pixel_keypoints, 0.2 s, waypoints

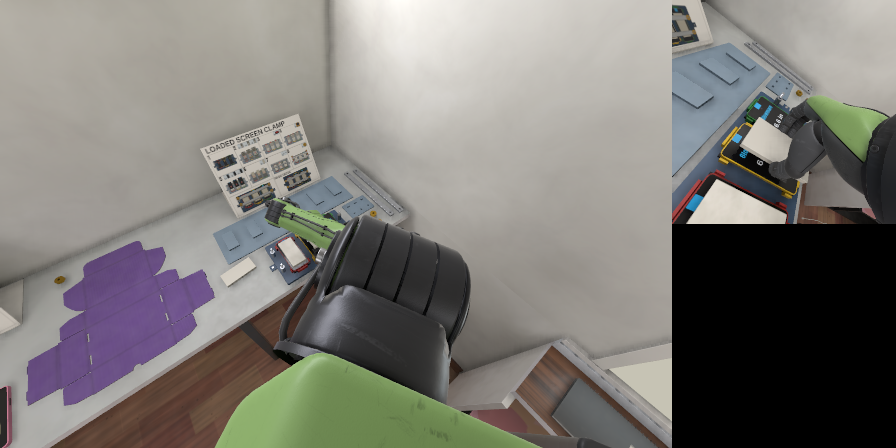R -88 28 923, 0 61 79, 80 -47 36, 50, tips 15 14 124, 24 79 125, 6 79 125, -11 43 56. Base. Head -68 53. Camera 837, 0 -61 -79

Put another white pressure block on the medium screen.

R472478501469516504482505498t501512498i499494499m500494499r500500500 B500500500 E501500
